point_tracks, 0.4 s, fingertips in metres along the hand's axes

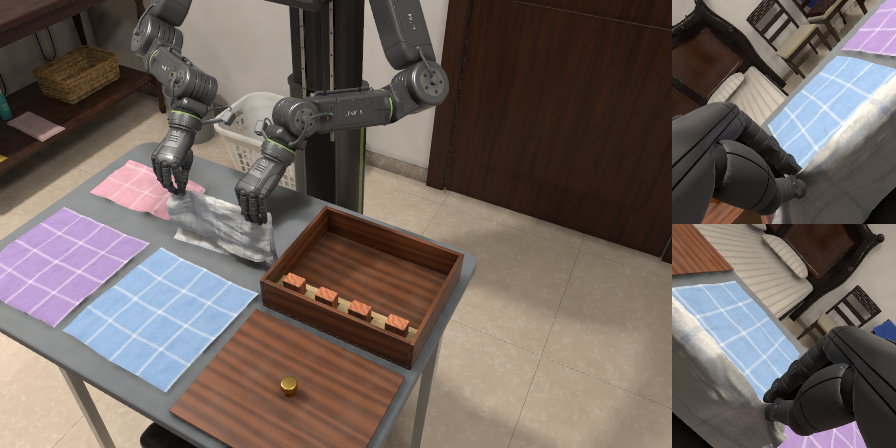R -306 -68 1166, -6 85 53, -33 48 -81, 0, tips 12 32 105, 18 40 105, 3 40 107, -10 38 103, -23 40 92. L -159 -15 1107, -11 83 55, 60 -39 70, 0, tips 14 -31 105, 18 -42 105, 3 -37 105, -11 -38 102, -24 -40 92. Base. Camera 848, 0 -75 -66
0: (174.3, 131.8, 1.103)
1: (182.1, 186.4, 1.175)
2: (176.6, 190.8, 1.158)
3 thumb: (0.012, 0.032, 0.105)
4 index: (0.018, 0.040, 0.105)
5 middle: (0.003, 0.040, 0.107)
6 ring: (-0.010, 0.038, 0.103)
7 little: (-0.023, 0.040, 0.092)
10: (251.5, 157.7, 1.041)
11: (253.4, 213.1, 1.114)
12: (245.8, 217.1, 1.100)
13 thumb: (0.014, -0.031, 0.105)
14 index: (0.018, -0.042, 0.105)
15 middle: (0.003, -0.037, 0.105)
16 ring: (-0.011, -0.038, 0.102)
17 little: (-0.024, -0.040, 0.092)
base: (0.000, 0.000, 0.000)

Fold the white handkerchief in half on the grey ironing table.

0: (166.6, 129.6, 1.083)
1: (174.1, 186.1, 1.152)
2: (168.2, 190.3, 1.136)
3 thumb: (0.018, 0.070, 0.082)
4 index: (0.015, 0.019, 0.093)
5 middle: (0.004, 0.027, 0.099)
6 ring: (-0.010, 0.039, 0.102)
10: (244.9, 156.6, 1.020)
11: (246.1, 213.8, 1.091)
12: (238.3, 217.7, 1.076)
13 thumb: (0.018, -0.068, 0.083)
14 index: (0.015, -0.019, 0.093)
15 middle: (0.004, -0.029, 0.099)
16 ring: (-0.011, -0.039, 0.102)
